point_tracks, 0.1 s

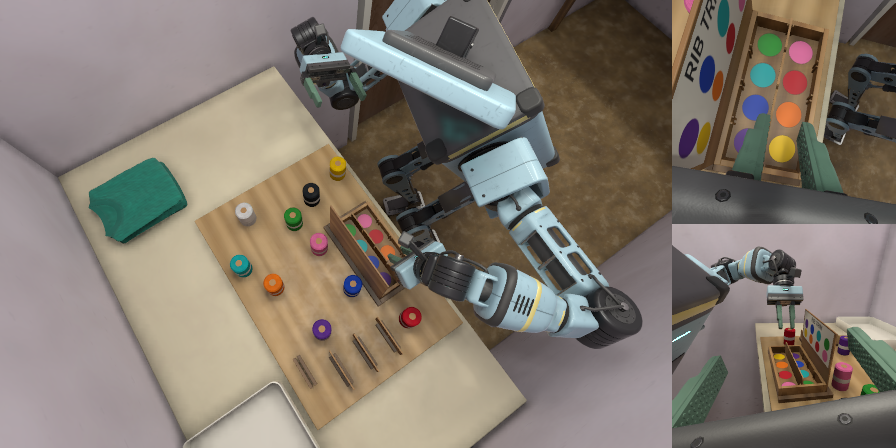R 10 -303 963, 39 86 -32, -88 25 -40, 110. L 147 71 941, -32 -14 94, 83 -52 21, 26. Base. Camera 1051, 1 -33 -94
0: (320.2, 60.1, 1.002)
1: (362.5, 93.3, 0.990)
2: (314.9, 100.1, 0.937)
10: (425.3, 265.7, 0.829)
11: (405.8, 248.2, 0.946)
12: (390.0, 258.8, 0.936)
base: (0.000, 0.000, 0.000)

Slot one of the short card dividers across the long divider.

0: (320.0, 60.1, 1.002)
1: (362.3, 93.4, 0.990)
2: (314.7, 100.1, 0.937)
10: (437.6, 287.3, 0.801)
11: (416.0, 266.1, 0.918)
12: (399.8, 277.2, 0.908)
